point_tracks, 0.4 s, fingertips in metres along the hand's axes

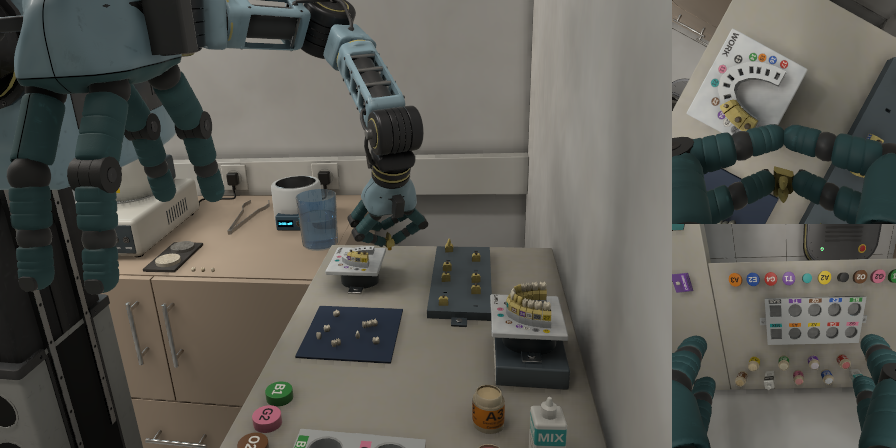R -118 -4 355, 8 93 36, 23 -37 90, 112, tips 19 -66 131, 19 66 131, -19 66 131, -19 -66 131. L 83 27 1024, -1 74 67, 96 -18 22, 0, tips 19 7 108, 19 -7 108, -19 -14 109, -19 14 109. Base. Camera 489, -8 -93 -36
0: (90.2, 0.4, 0.311)
1: (65.5, 263.9, 0.296)
2: (186.0, 181.7, 0.414)
3 thumb: (0.019, -0.066, 0.131)
4 index: (0.019, 0.066, 0.131)
5 middle: (-0.019, 0.066, 0.131)
6 ring: (-0.019, -0.066, 0.131)
10: (388.8, 183.6, 0.944)
11: (389.1, 237.9, 1.026)
12: (378.0, 240.0, 1.022)
13 thumb: (0.019, 0.007, 0.108)
14 index: (0.019, -0.007, 0.108)
15 middle: (-0.019, -0.014, 0.109)
16 ring: (-0.019, 0.014, 0.109)
base: (0.000, 0.000, 0.000)

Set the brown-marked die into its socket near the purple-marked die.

0: (89.9, 0.1, 0.312)
1: (65.0, 263.1, 0.296)
2: (185.8, 181.6, 0.415)
10: (347.4, 184.8, 0.997)
11: (344.1, 236.9, 1.079)
12: (334.5, 239.8, 1.070)
13 thumb: (0.019, 0.006, 0.108)
14 index: (0.019, -0.006, 0.108)
15 middle: (-0.019, -0.012, 0.108)
16 ring: (-0.019, 0.011, 0.108)
